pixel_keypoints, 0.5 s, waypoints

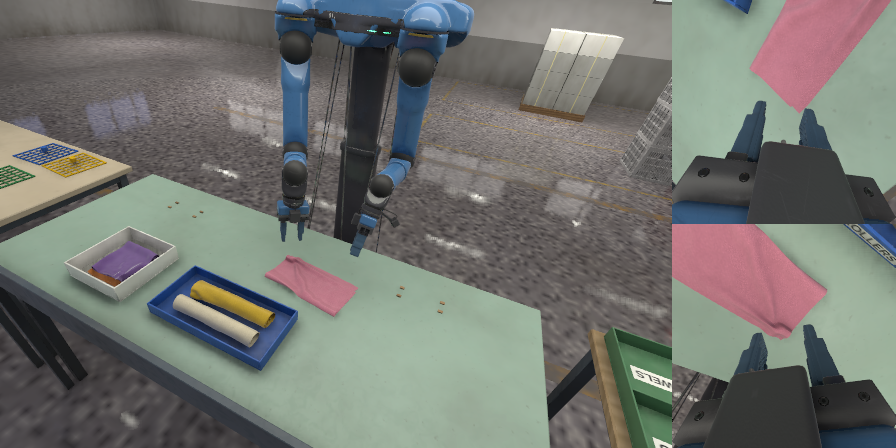R -146 40 1072, -11 85 51, -96 5 -29, 44. L 62 86 1057, -37 92 15, 5 -14 99, 41. Base. Camera 824, 8 -81 -58

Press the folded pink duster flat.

R455471480465514494444523475 L527483494513530501516539493 B500500500
